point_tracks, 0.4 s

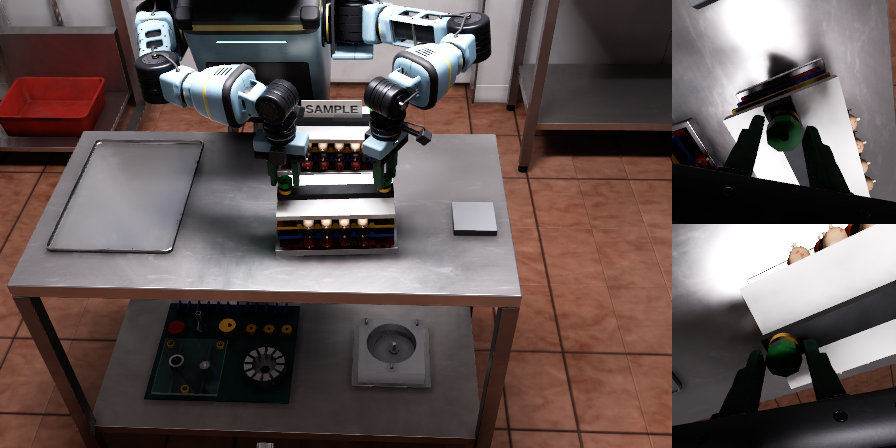R -112 -96 1662, 3 72 69, 98 10 -15, 40. L 108 -103 1655, 3 73 68, -58 57 -58, 39. Base. Camera 1228, -3 -73 -69
0: (279.7, 135.8, 1.579)
1: (271.1, 178.2, 1.666)
2: (297.3, 180.7, 1.657)
10: (384.9, 132.3, 1.573)
11: (376.6, 183.7, 1.638)
12: (391.1, 169.3, 1.673)
base: (0.000, 0.000, 0.000)

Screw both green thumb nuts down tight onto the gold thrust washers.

0: (280.0, 136.0, 1.579)
1: (273.9, 185.8, 1.648)
2: (294.6, 173.5, 1.676)
10: (384.8, 132.3, 1.573)
11: (388.6, 184.7, 1.635)
12: (379.4, 168.4, 1.676)
